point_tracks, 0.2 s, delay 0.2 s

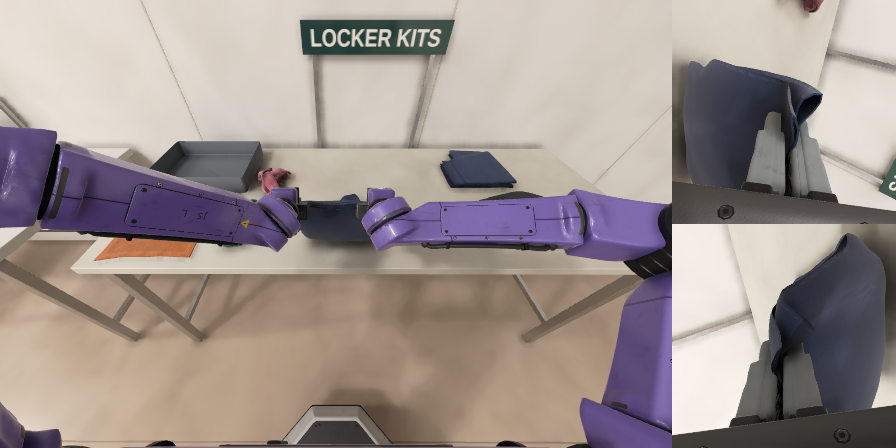R 91 -49 567, 1 -24 97, -1 97 24, 8. L -103 -51 569, 1 -24 97, 1 -97 -24, 8. Base. Head 0 46. Camera 1431, 0 -70 -72
0: (380.2, 212.8, 0.451)
1: (371.9, 197.7, 0.564)
2: (371.4, 208.8, 0.570)
10: (282.7, 212.0, 0.452)
11: (293.8, 197.1, 0.565)
12: (294.2, 208.1, 0.572)
base: (0.000, 0.000, 0.000)
head: (0.000, 0.801)

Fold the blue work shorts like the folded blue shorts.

0: (386.3, 156.1, 0.399)
1: (375.7, 156.8, 0.515)
2: (375.2, 167.7, 0.519)
10: (276.5, 156.1, 0.401)
11: (290.6, 156.3, 0.517)
12: (290.9, 167.4, 0.521)
